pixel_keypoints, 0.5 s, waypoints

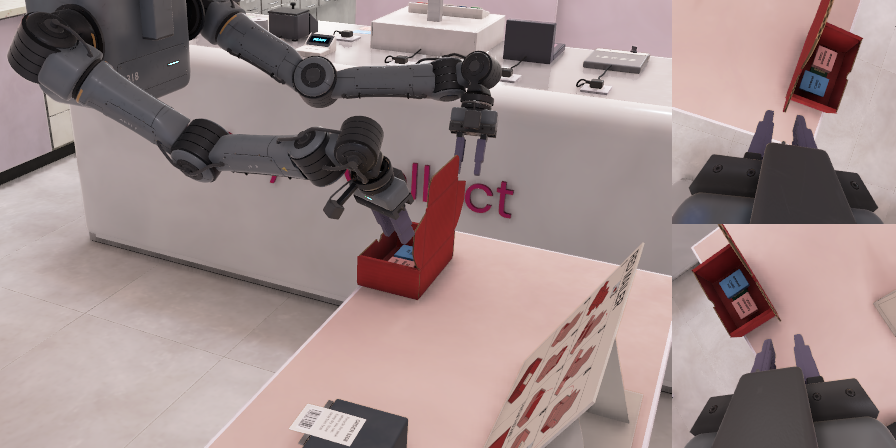R 108 11 1411, 35 66 67, 66 33 -67, 30. L 275 -116 1685, -14 99 -3, -96 -13 26, 30. Base. Camera 795, 1 -90 -43

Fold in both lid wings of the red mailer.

R555434507559497508583508513 B500500500
